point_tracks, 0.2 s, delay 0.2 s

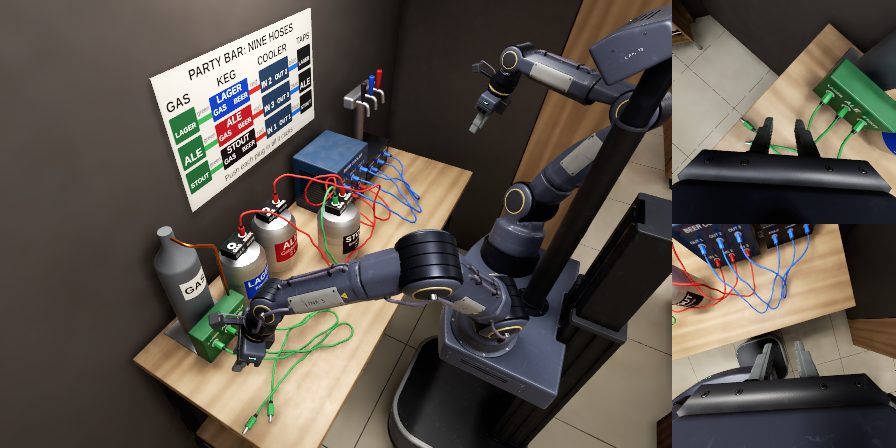R 424 -294 1196, -19 59 78, 67 -50 55, 31. L -218 300 888, -44 69 58, -12 -69 72, 31. Base. Camera 1759, 1 -73 -68
0: (496.7, 91.0, 1.102)
1: (472.2, 128.1, 1.182)
2: (480.2, 121.9, 1.210)
10: (254.5, 328.9, 0.818)
11: (238.0, 347.1, 0.906)
12: (236.7, 368.2, 0.870)
base: (0.000, 0.000, 0.000)

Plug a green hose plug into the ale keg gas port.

10: (258.6, 338.1, 0.809)
11: (239.5, 363.2, 0.885)
12: (245.9, 383.5, 0.851)
